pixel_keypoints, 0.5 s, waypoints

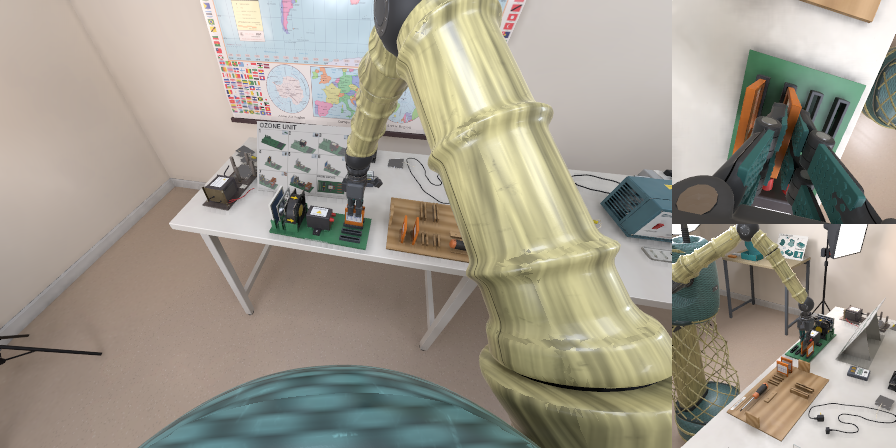R 70 -49 929, 1 70 72, -24 70 -67, 7. Camera 732, 0 -70 -72

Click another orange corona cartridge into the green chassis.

R520444511518480506517485514
